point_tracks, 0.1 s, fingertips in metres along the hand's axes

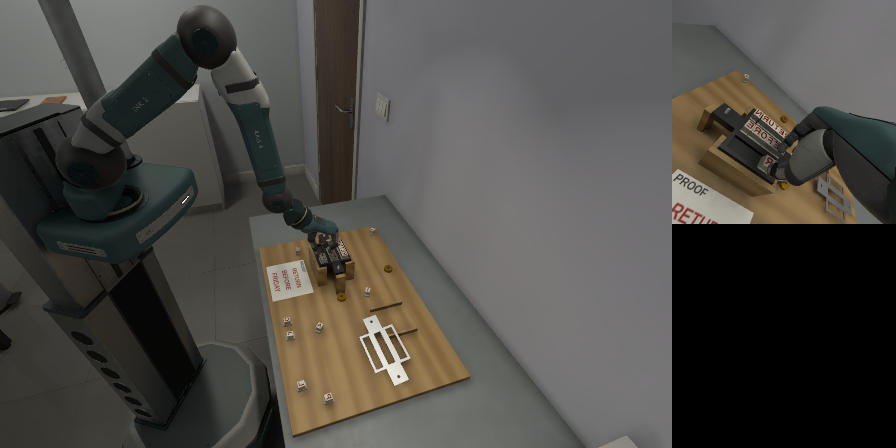R -35 77 954, 1 80 60, 97 -14 18, 11, tips 15 28 125, 15 64 126, 6 44 73. Base. Camera 773, 1 -79 -61
0: (321.9, 215.9, 0.882)
1: (318.1, 249.8, 0.951)
2: (328.4, 248.2, 0.956)
3 thumb: (0.015, 0.028, 0.125)
4 index: (0.015, 0.064, 0.126)
5 middle: (0.006, 0.044, 0.073)
base: (0.000, 0.000, 0.000)

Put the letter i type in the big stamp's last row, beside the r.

0: (341.0, 223.3, 0.845)
1: (334.6, 254.4, 0.925)
2: (346.3, 254.3, 0.926)
3 thumb: (0.015, 0.027, 0.125)
4 index: (0.015, 0.067, 0.126)
5 middle: (0.006, 0.044, 0.074)
